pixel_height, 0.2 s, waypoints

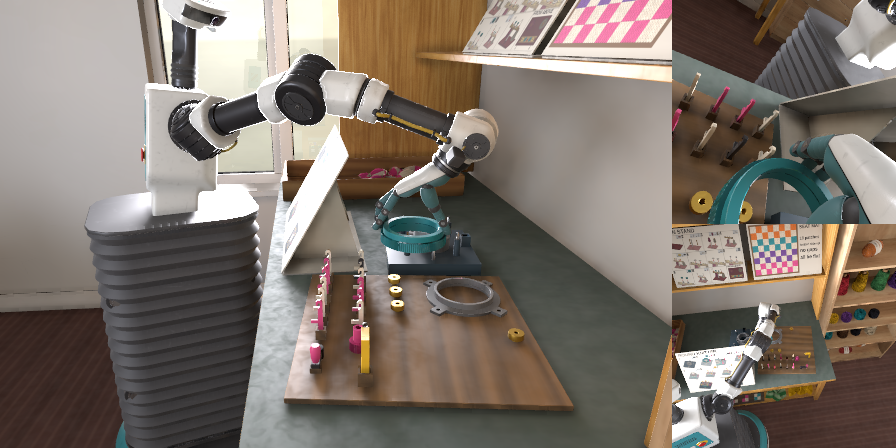R 144 343 900, 0 100 0, -93 0 36, 96, tips 2 -20 118, 22 118 119, 3 111 121, -15 108 119, -29 117 93. Base. Camera 477, -1 34 94, 100 2 0

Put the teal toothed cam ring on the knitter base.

R415218133501563500500t499522506i500500500m500488502r501489502l500500500
